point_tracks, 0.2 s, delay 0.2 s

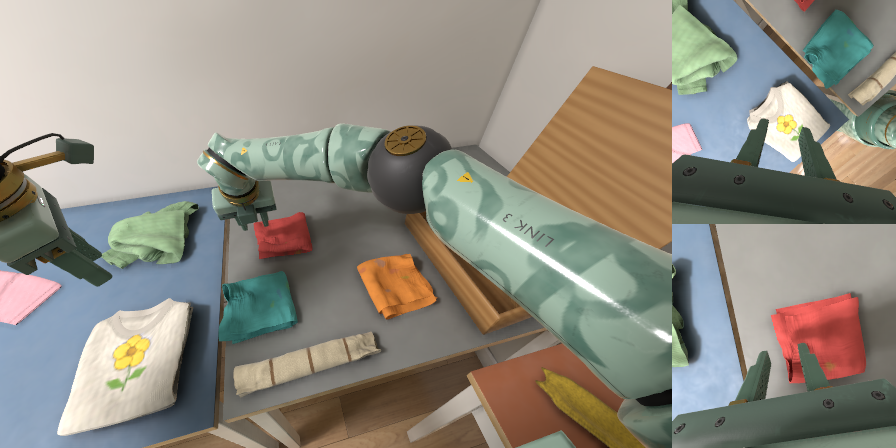R -186 -3 609, -7 46 88, 96 -20 19, 36. L -332 56 364, 6 62 78, 70 53 -48, 40. Base. Head -14 46. Camera 503, 0 -70 -72
0: (241.5, 191.9, 0.503)
1: (241.3, 224.1, 0.604)
2: (266.2, 219.3, 0.614)
10: (0.6, 204.4, 0.270)
11: (98.0, 277.6, 0.349)
12: (86.4, 251.1, 0.378)
base: (0.000, 0.000, 0.000)
head: (-0.251, 0.798)

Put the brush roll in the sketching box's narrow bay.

0: (245.4, 193.3, 0.480)
1: (243.8, 229.8, 0.577)
2: (270.8, 221.7, 0.592)
10: (0.9, 204.2, 0.270)
11: (98.2, 277.4, 0.349)
12: (86.6, 251.0, 0.378)
base: (0.000, 0.000, 0.001)
head: (-0.248, 0.799)
